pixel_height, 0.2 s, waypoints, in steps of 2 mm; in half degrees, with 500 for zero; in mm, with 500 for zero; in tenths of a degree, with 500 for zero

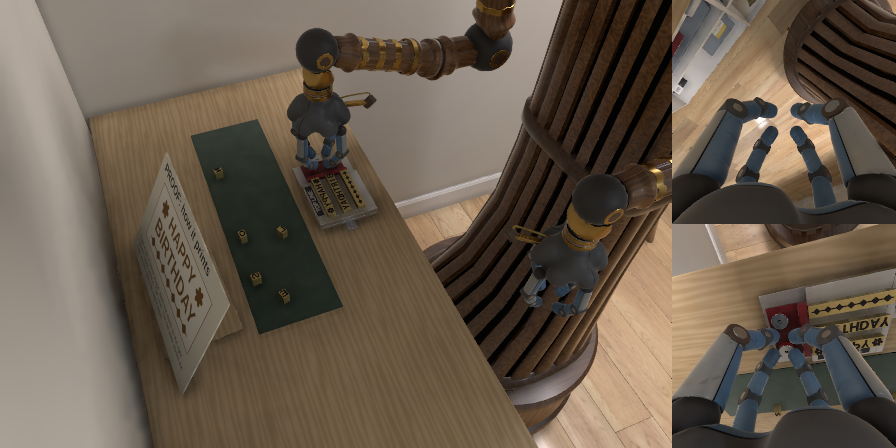R -33 976 980, 0 100 0, -58 0 -82, 26, tips 0 -23 179, 23 0 179, 0 23 179, -22 0 179. L 421 1009 636, 0 100 0, -42 0 91, 34, tips 0 27 179, 27 0 179, 0 -27 178, -27 0 179. Base. Camera 1844, 0 78 63, 100 0 0

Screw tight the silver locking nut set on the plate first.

R317156434500452500501t500500499i500500500m500500500r500500500 L548294417500500500501t500500500i500500500m500499500r500500499 B500500500
